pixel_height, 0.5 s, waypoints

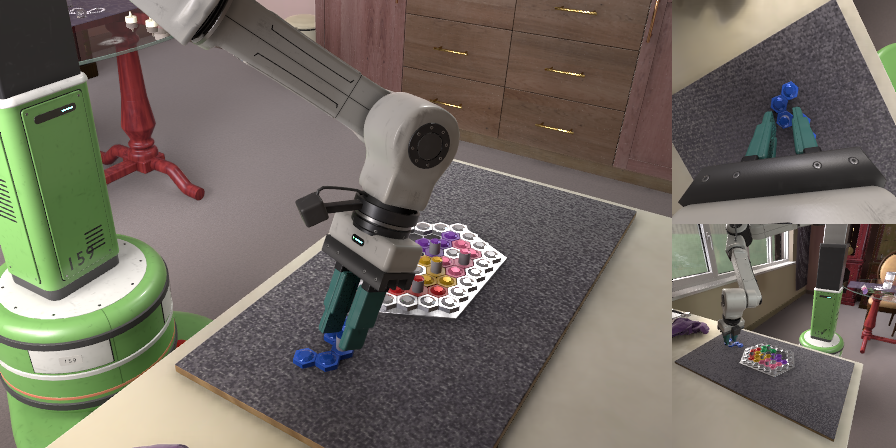R 9 481 575, -31 92 -24, -62 0 79, 26. Base. Camera 524, 0 52 86, 100 0 0

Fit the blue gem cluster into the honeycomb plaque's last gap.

R341333038500500500474
